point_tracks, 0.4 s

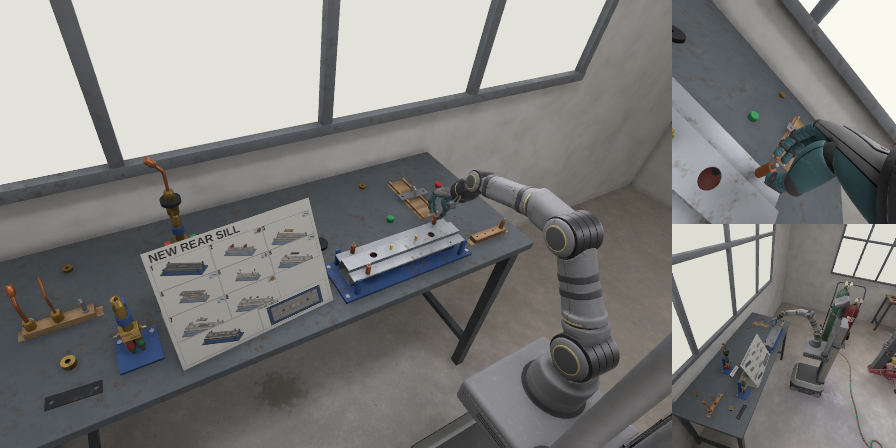R 318 -36 1327, -6 74 67, -47 -62 63, 21, tips 13 22 105, 20 56 106, 5 57 105. Base. Camera 960, 7 -74 -67
0: (445.3, 180.9, 1.246)
1: (440.3, 215.6, 1.314)
2: (432.1, 207.6, 1.340)
3: (0.013, 0.022, 0.105)
4: (0.020, 0.056, 0.106)
5: (0.005, 0.057, 0.105)
base: (0.000, 0.000, 0.000)

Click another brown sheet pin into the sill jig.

0: (444.7, 181.5, 1.248)
1: (439.6, 215.9, 1.316)
2: (431.6, 208.2, 1.342)
3: (0.013, 0.024, 0.105)
4: (0.020, 0.054, 0.106)
5: (0.005, 0.055, 0.105)
